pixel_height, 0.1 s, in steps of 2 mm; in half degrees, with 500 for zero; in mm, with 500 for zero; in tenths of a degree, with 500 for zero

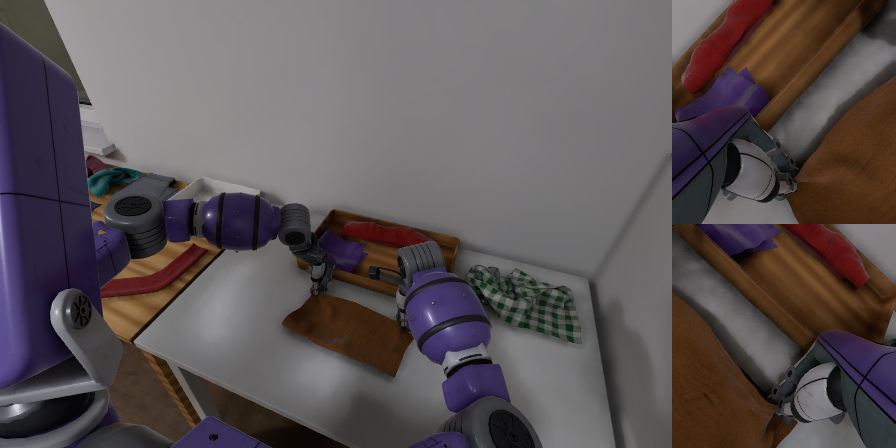R 132 660 486, -9 94 -33, 25 34 91, 0, tips 14 49 124, 26 50 125, 3 46 125, -10 43 56. L -68 660 586, -21 94 -27, -58 -34 -74, 0, tips 18 -46 124, 25 -55 127, 5 -44 123, -11 -43 56. Base. Camera 1468, -2 61 79, 100 3 0

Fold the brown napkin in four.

R403321404501500501511t501482501i499511500m502516501r500498506 L316289404501500500514t498516500i499489500m502481502r501501508
